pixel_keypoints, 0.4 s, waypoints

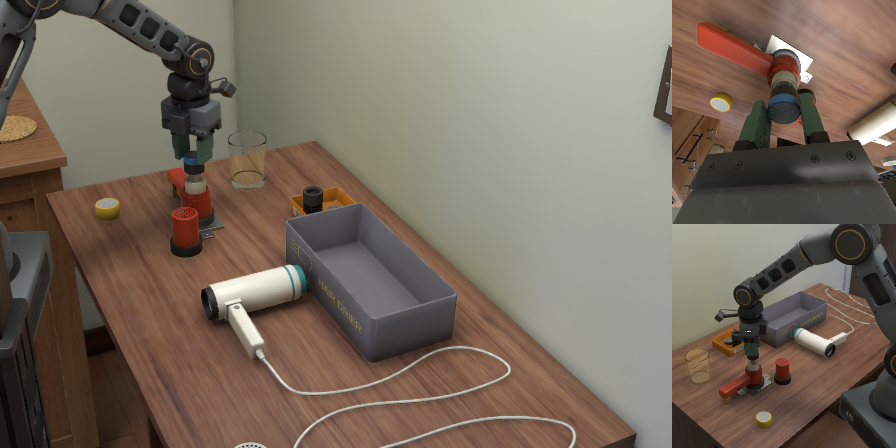R -264 -132 1704, -3 86 51, 91 23 -34, 38. Base. Camera 919, 3 -86 -51

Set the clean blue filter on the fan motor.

R354305501341388502375400499 B500500500
